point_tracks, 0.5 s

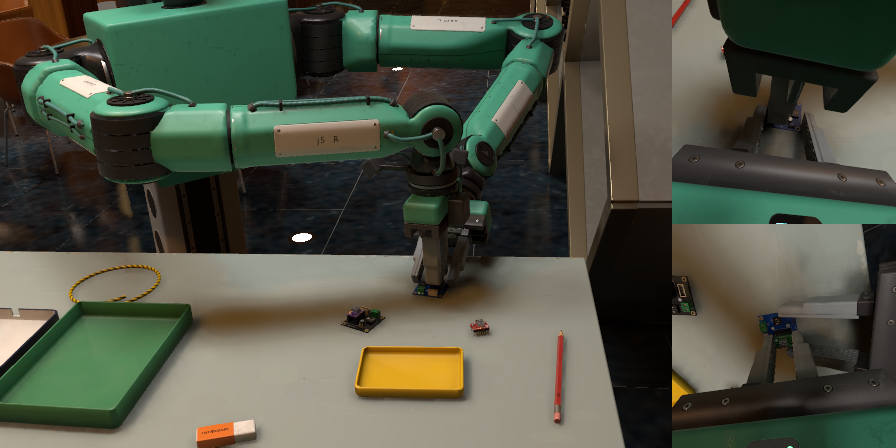R 138 64 1040, 9 92 39, 41 -39 82, 20. L 139 71 1061, -30 80 -52, -91 -8 40, 41. Camera 513, -9 -91 -40
0: (432.1, 188.2, 0.993)
1: (431.3, 276.1, 1.024)
2: (439.8, 263.3, 1.056)
10: (452.8, 206.5, 1.124)
11: (413.3, 271.4, 1.073)
12: (455.4, 276.2, 1.049)

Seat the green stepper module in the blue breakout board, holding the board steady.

0: (433.0, 199.7, 0.998)
1: (432.9, 285.3, 1.033)
2: (439.6, 275.1, 1.058)
10: (452.8, 207.0, 1.124)
11: (414.6, 272.0, 1.072)
12: (454.0, 276.6, 1.050)
